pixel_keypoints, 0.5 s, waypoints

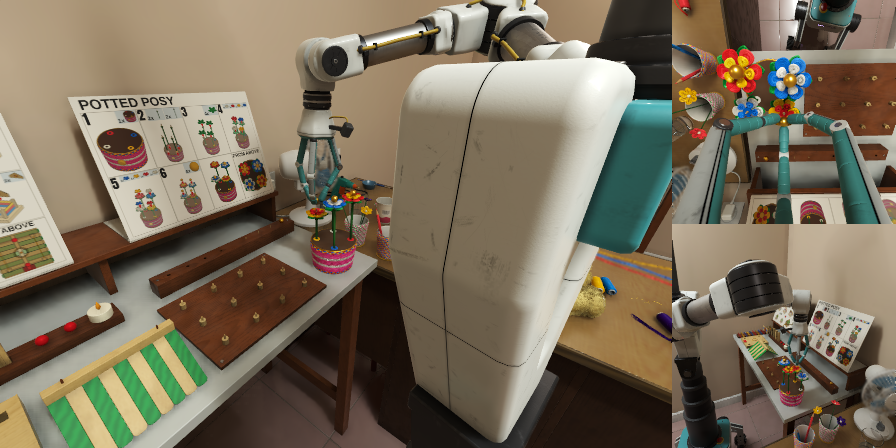R -49 -64 734, -5 89 46, -92 14 -36, 11, tips 0 -13 201, 9 6 201, -10 6 201. Base. Camera 459, 4 -89 -45

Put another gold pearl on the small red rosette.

R481399511484471507476472513t500503499i491497497m509497497 B500500500
